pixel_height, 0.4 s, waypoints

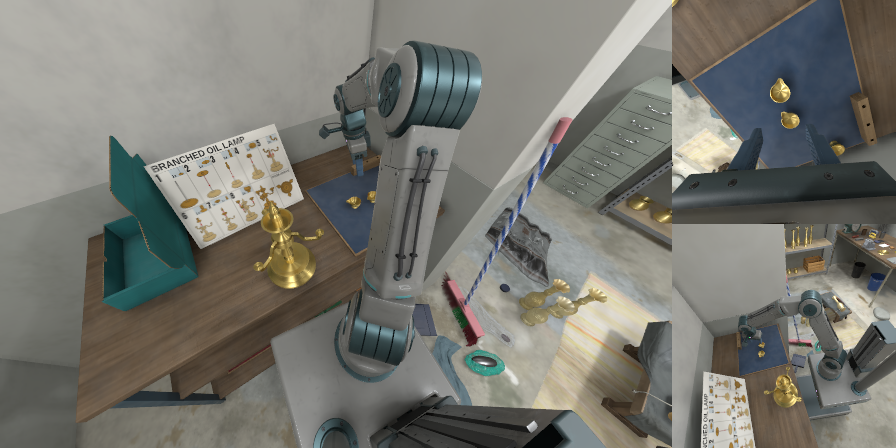R 73 475 619, 16 99 3, -16 0 99, 55. Base. Head -25 52. Camera 678, 0 79 62, 100 0 0

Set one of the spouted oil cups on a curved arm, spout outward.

R373162155501507494504 B500500500
